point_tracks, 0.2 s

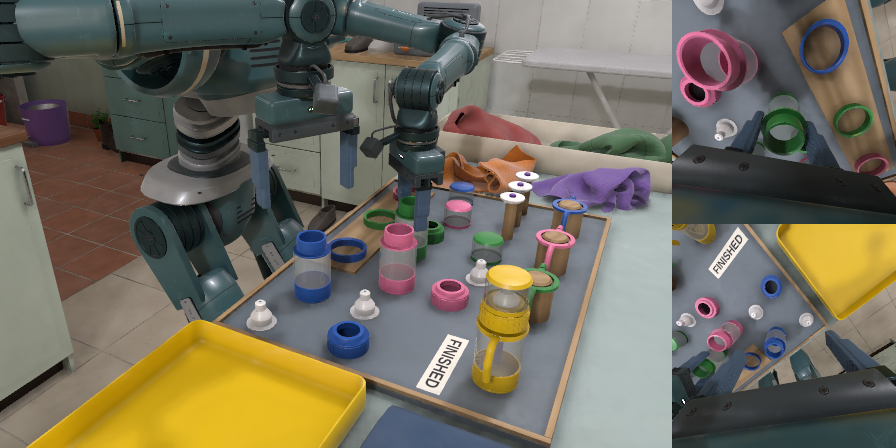R -37 -47 732, 0 90 44, -85 23 -47, 110. L 126 -14 955, 1 90 44, -29 -42 86, 55. Base. Camera 1291, 0 -90 -43
0: (303.4, 91.8, 0.679)
1: (348.7, 176.1, 0.763)
2: (259.1, 196.9, 0.701)
10: (414.8, 145.1, 0.903)
11: (402.4, 205.7, 0.987)
12: (420.6, 223.9, 0.923)
base: (0.000, 0.000, 0.000)

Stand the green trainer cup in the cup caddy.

0: (303.4, 92.3, 0.686)
1: (338.7, 178.6, 0.760)
2: (270.9, 193.4, 0.716)
10: (412.2, 129.0, 0.905)
11: (400.5, 191.2, 0.988)
12: (417.3, 207.3, 0.928)
